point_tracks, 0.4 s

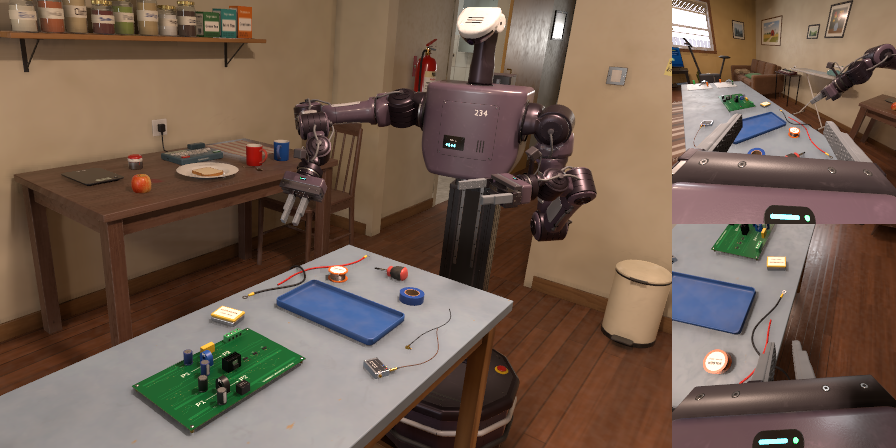R -116 -13 1372, -33 88 -34, -93 -24 28, 22. L 331 -76 1293, -97 10 -21, -23 -35 91, 110. Base. Camera 590, 5 -94 -34
0: (305.7, 177.6, 1.413)
1: (296.9, 219.8, 1.367)
2: (282.1, 216.0, 1.378)
10: (518.1, 186.8, 1.318)
11: (460.9, 183.6, 1.352)
12: (486.1, 199.6, 1.234)
base: (0.000, 0.000, 0.000)

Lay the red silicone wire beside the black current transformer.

0: (308.5, 208.1, 1.379)
1: (297.3, 251.2, 1.328)
2: (282.8, 247.3, 1.344)
10: (518.2, 187.0, 1.318)
11: (461.0, 183.6, 1.352)
12: (486.2, 199.6, 1.234)
